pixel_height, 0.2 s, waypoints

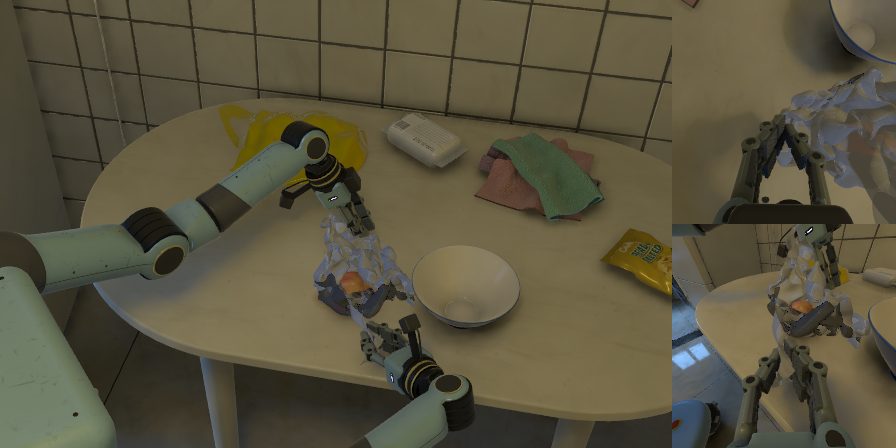R 67 1182 1001, -51 29 81, 85 1 53, 1. L 62 1165 1245, 47 88 -2, -4 0 -100, 0. Camera 1234, 1 68 73, 100 -1 0

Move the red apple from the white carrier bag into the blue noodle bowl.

R368335052500500500500 L354234067500500500540
